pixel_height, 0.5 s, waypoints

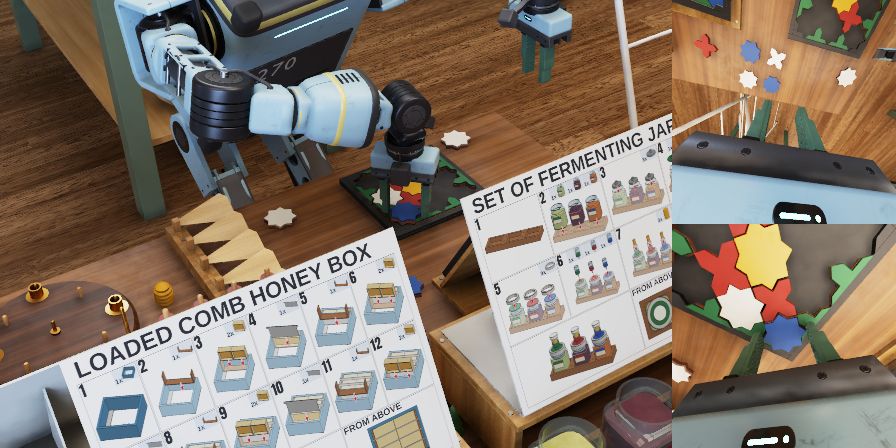R 59 1098 1446, -1 100 0, 96 1 -28, 59. L 294 892 1546, 1 100 0, -50 0 87, 34. Base. Camera 1132, -4 62 79, 100 6 0

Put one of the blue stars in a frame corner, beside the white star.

R405207032500500500515 L536069240
